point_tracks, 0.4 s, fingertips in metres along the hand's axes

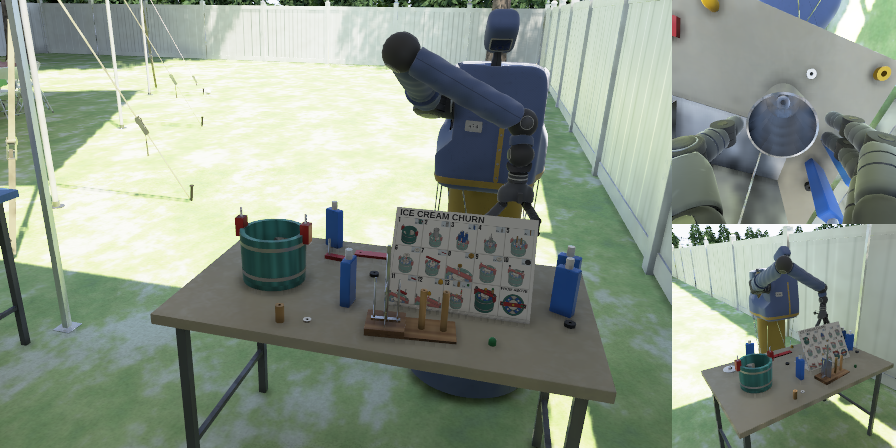R 561 35 1814, -1 94 35, 100 1 0, 107, tips 0 -65 177, 15 64 178, -15 64 178. Base. Camera 822, 1 -94 -35
0: (514.0, 198.3, 1.773)
1: (489.8, 233.6, 1.814)
2: (529.2, 234.1, 1.815)
3 thumb: (0.000, -0.065, 0.177)
4 index: (0.015, 0.064, 0.178)
5 middle: (-0.015, 0.064, 0.178)
base: (0.000, 0.000, 0.000)

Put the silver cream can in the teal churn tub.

0: (513.1, 202.6, 1.779)
1: (488.8, 237.8, 1.820)
2: (528.3, 238.2, 1.820)
3 thumb: (0.000, -0.066, 0.177)
